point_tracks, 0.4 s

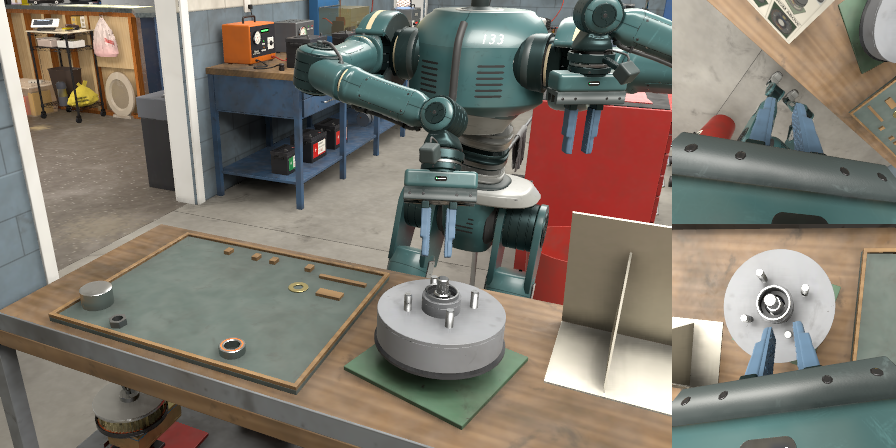R 156 39 946, -7 99 -11, -99 -6 14, 23. L 402 -131 1019, 0 92 39, -100 2 -5, 22. Base. Camera 1444, 0 -92 -39
0: (439.8, 172.1, 0.960)
1: (449.7, 249.1, 0.943)
2: (421.6, 247.4, 0.950)
10: (587.7, 71.3, 0.972)
11: (563.8, 144.8, 1.018)
12: (588.7, 144.4, 1.020)
base: (0.000, 0.000, 0.000)

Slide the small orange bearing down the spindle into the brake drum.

0: (439.8, 172.0, 0.960)
1: (449.7, 249.0, 0.943)
2: (421.6, 247.2, 0.949)
10: (587.6, 71.2, 0.972)
11: (563.7, 144.8, 1.018)
12: (588.6, 144.4, 1.020)
base: (-0.001, -0.007, 0.035)
